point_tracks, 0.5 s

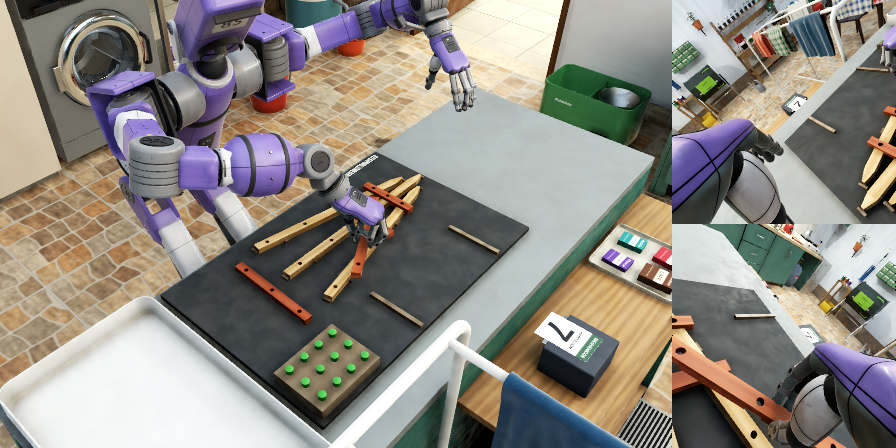R 60 32 1375, 0 76 65, 98 13 -15, 15, tips 15 31 124, 24 61 125, 7 61 125, -10 42 56. L 254 -301 1540, 0 76 65, -54 -55 64, 96, tips 15 12 123, 21 -106 124, 4 -106 125, -13 -107 122. Base. Camera 1007, 0 -76 -65
0: (365.1, 193.0, 1.297)
1: (355.4, 237.2, 1.377)
2: (371.8, 239.3, 1.372)
3: (0.015, 0.031, 0.124)
4: (0.024, 0.061, 0.125)
5: (0.007, 0.061, 0.125)
6: (-0.010, 0.042, 0.056)
10: (449.1, 46.8, 1.461)
11: (427.7, 84.3, 1.577)
12: (459.7, 105.3, 1.503)
13: (0.015, 0.012, 0.123)
14: (0.021, -0.106, 0.124)
15: (0.004, -0.106, 0.125)
16: (-0.013, -0.107, 0.122)
base: (0.000, 0.000, 0.000)

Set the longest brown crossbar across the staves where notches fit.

0: (344.9, 196.5, 1.288)
1: (339.6, 242.3, 1.365)
2: (349.1, 241.2, 1.368)
3: (0.017, 0.049, 0.117)
4: (0.022, 0.051, 0.122)
5: (0.006, 0.051, 0.121)
10: (449.0, 46.7, 1.461)
11: (427.6, 84.2, 1.576)
12: (459.6, 105.2, 1.502)
